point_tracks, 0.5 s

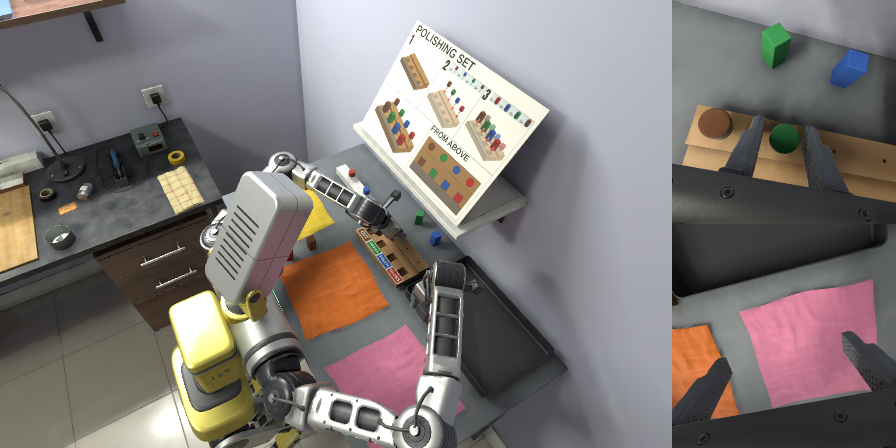R 223 236 980, 1 63 78, 48 68 -55, 110. L 199 20 1325, 53 28 80, 48 68 -56, 38. Base. Camera 1881, -1 -63 -78
0: (438.5, 298.0, 0.887)
1: (413.0, 301.0, 1.016)
2: (446.1, 345.8, 0.944)
10: (380.4, 218.6, 1.229)
11: (402.3, 235.6, 1.309)
12: (392.1, 223.2, 1.341)
base: (0.000, 0.000, 0.000)

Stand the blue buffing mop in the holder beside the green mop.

0: (438.6, 298.0, 0.887)
1: (413.1, 301.0, 1.017)
2: (446.2, 345.8, 0.945)
10: (378.4, 217.4, 1.218)
11: (400.6, 234.6, 1.298)
12: (390.3, 222.2, 1.330)
